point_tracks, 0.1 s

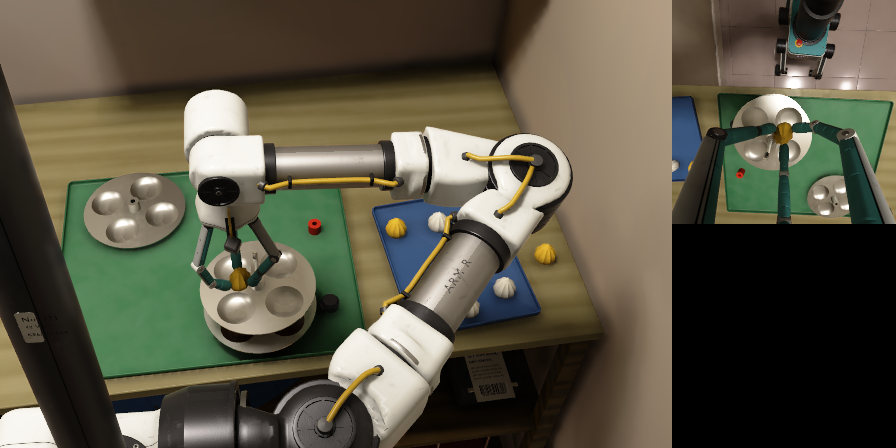R -142 76 1234, 0 65 76, -94 -26 22, 28, tips 0 -20 199, 18 10 199, -18 10 199. Base. Camera 1164, 1 -65 -76
0: (229.6, 221.7, 1.142)
1: (252.7, 279.5, 1.228)
2: (222.5, 270.5, 1.239)
3: (0.000, -0.020, 0.199)
4: (0.018, 0.010, 0.199)
5: (-0.018, 0.010, 0.199)
base: (0.000, 0.000, 0.000)

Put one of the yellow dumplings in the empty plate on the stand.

0: (226.7, 245.1, 1.179)
1: (244.2, 298.3, 1.267)
2: (224.0, 292.0, 1.274)
3: (0.000, -0.016, 0.198)
4: (0.011, 0.006, 0.197)
5: (-0.012, 0.006, 0.197)
